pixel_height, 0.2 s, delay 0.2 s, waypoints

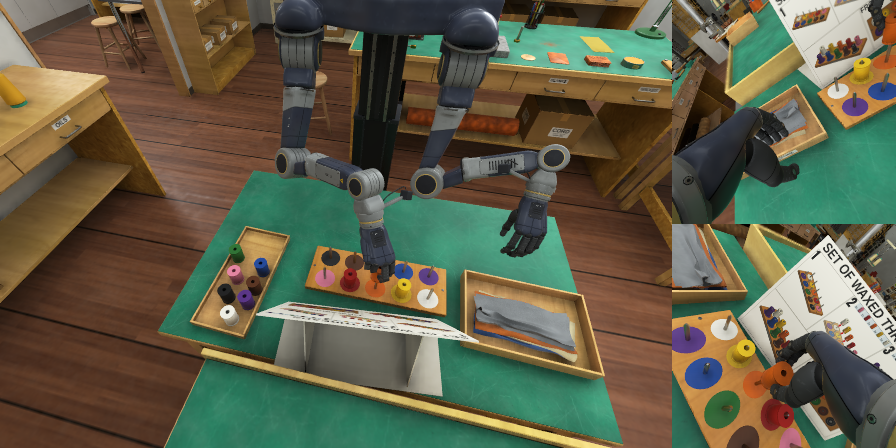R 119 706 431, 0 100 0, 29 0 -96, 31, tips 15 22 125, 25 67 126, 6 68 125, -10 43 56, -22 42 51. L 470 685 506, -12 99 2, 22 0 98, 47, tips 15 -16 124, 21 -78 125, 4 -78 125, -13 -78 122, -28 -80 109. Base. Camera 836, 0 77 64, 100 0 0

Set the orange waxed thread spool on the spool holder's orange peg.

R379268127500500500486t502512498i499492498m500496498r500500500l501499501 L504240151500500500499t500500500i500500500m500501500r500500500l500500500 B500500500
